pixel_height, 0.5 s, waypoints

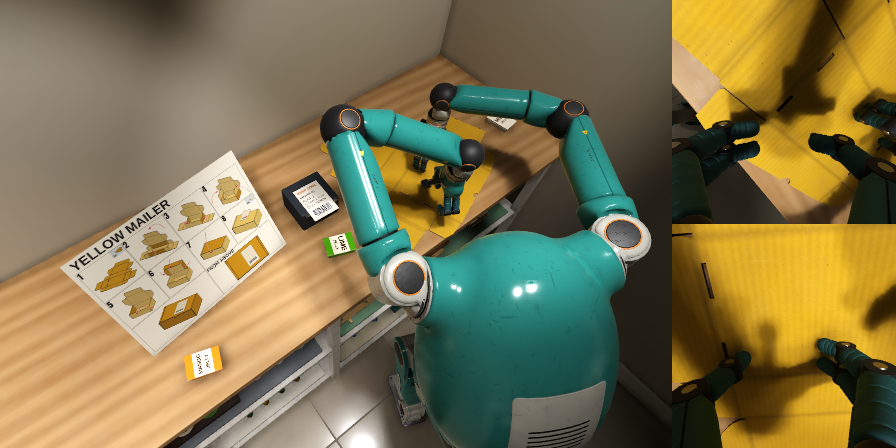R 279 958 842, 0 100 -1, -55 -1 -84, 73, tips 0 -45 145, 12 44 146, -12 44 146. L 288 923 665, -3 98 20, -17 -21 96, 47, tips 0 33 130, 12 -31 130, -12 -31 130. Base. Camera 976, 0 85 53, 100 0 0

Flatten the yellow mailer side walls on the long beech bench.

R431157012500531499500t500500500i500500501m500500501 L439196053500500500501t500500500i500500500m500500500 B500500500
